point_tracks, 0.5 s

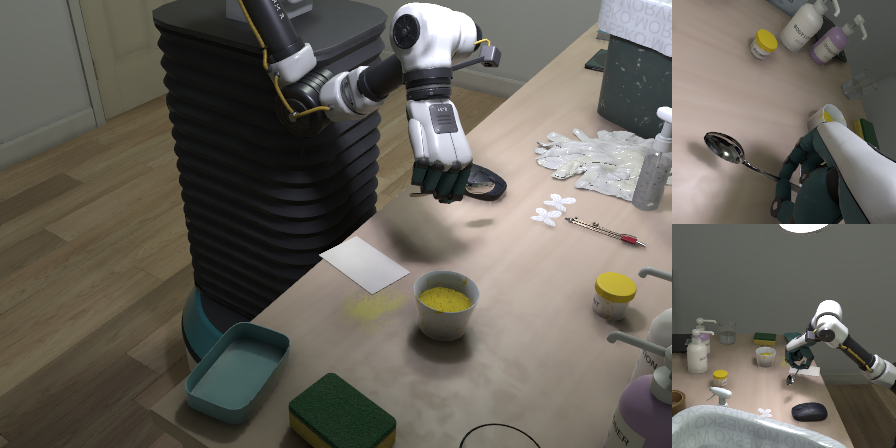R 138 -35 898, -13 77 62, 34 63 -70, 0, tips 17 37 106, 19 49 107, 6 45 63, -10 42 56, -22 42 51. Camera 546, 0 -82 -57
0: (456.0, 122.7, 0.824)
1: (431.1, 193.2, 0.905)
2: (437.5, 201.8, 0.891)
3: (0.017, 0.037, 0.106)
4: (0.019, 0.049, 0.107)
5: (0.006, 0.045, 0.063)
6: (-0.010, 0.042, 0.056)
7: (-0.022, 0.042, 0.051)

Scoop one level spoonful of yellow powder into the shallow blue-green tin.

0: (475.8, 79.9, 0.788)
1: (441.9, 166.8, 0.845)
2: (454.8, 172.8, 0.835)
3: (0.019, 0.048, 0.100)
4: (0.022, 0.041, 0.102)
6: (-0.010, 0.041, 0.057)
